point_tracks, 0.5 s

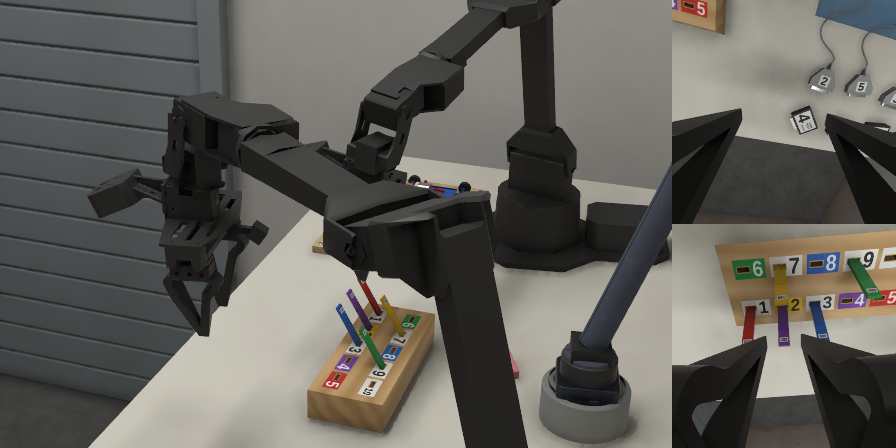R 35 51 1365, -12 89 44, -35 38 -86, 27. L -127 86 1129, 0 93 38, -18 37 -91, 66. Camera 744, 0 -91 -42
0: (376.3, 175.4, 1.312)
1: (369.6, 257.3, 1.385)
2: (356.9, 273.0, 1.345)
10: (203.9, 197.5, 1.084)
11: (196.5, 328.2, 1.090)
12: (220.4, 290.7, 1.168)

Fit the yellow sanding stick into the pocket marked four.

0: (396.6, 177.8, 1.301)
1: (391.2, 259.7, 1.375)
2: (379.8, 276.4, 1.335)
10: (204.2, 197.7, 1.084)
11: (196.6, 328.4, 1.090)
12: (220.5, 290.9, 1.169)
